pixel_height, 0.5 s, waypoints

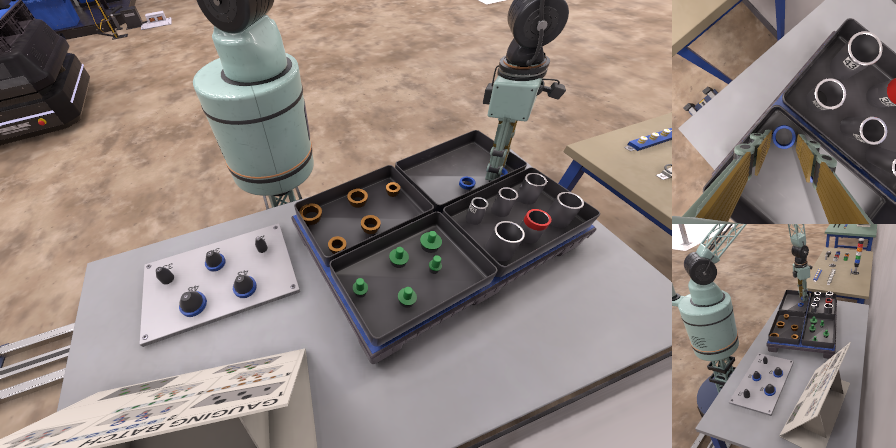R 380 560 642, 9 99 -5, -51 0 -86, 50. Base. Camera 666, -6 77 64, 100 7 0

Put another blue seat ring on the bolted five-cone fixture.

R496165106500500500483 B500500500
